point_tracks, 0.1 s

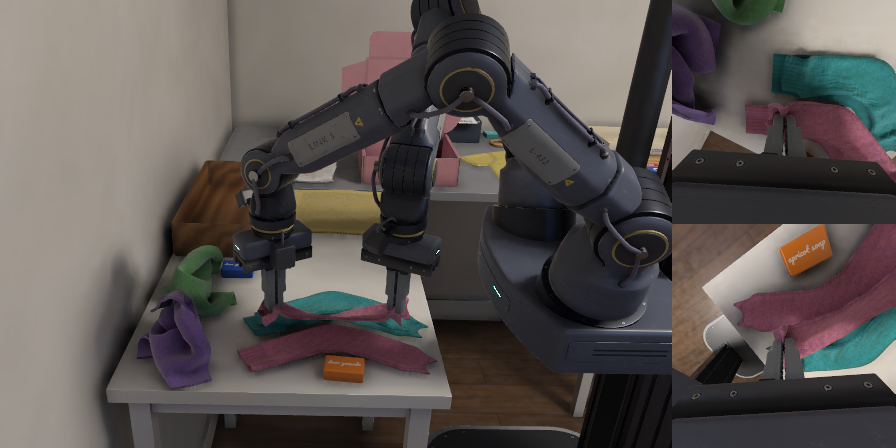R 95 125 976, -3 90 43, -90 -21 38, 3. L -98 120 974, -3 91 42, 87 -19 46, 3. Base. Camera 1371, 3 -91 -42
0: (401.2, 234.1, 0.925)
1: (402.1, 304.3, 0.971)
2: (388.5, 300.5, 0.980)
10: (271.7, 230.4, 0.923)
11: (279.5, 297.3, 0.979)
12: (266.2, 300.9, 0.968)
base: (0.000, 0.000, 0.000)

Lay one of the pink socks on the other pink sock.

0: (401.7, 249.9, 0.921)
1: (401.8, 319.5, 0.968)
2: (389.5, 316.0, 0.976)
10: (271.1, 246.4, 0.917)
11: (278.0, 313.1, 0.972)
12: (266.3, 316.4, 0.963)
